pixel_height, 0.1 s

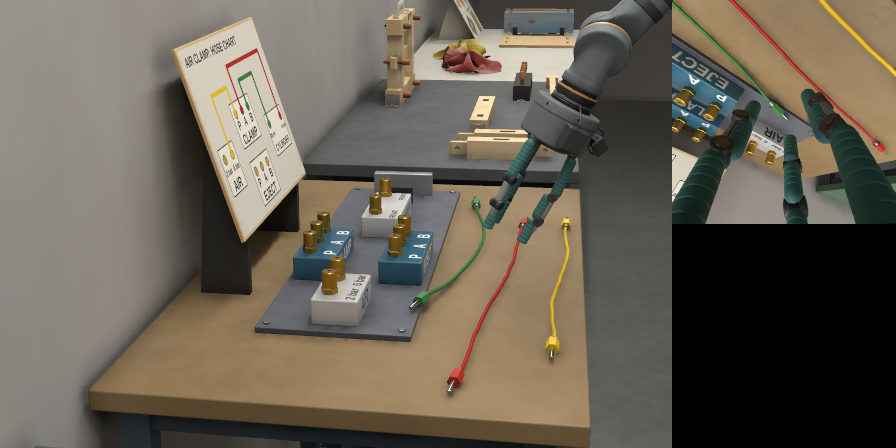R 246 485 1595, -45 89 2, 84 43 -34, 54. Base. Camera 620, 0 29 96, 100 2 0

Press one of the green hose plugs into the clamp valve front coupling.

R495225129481526507482 B500500500
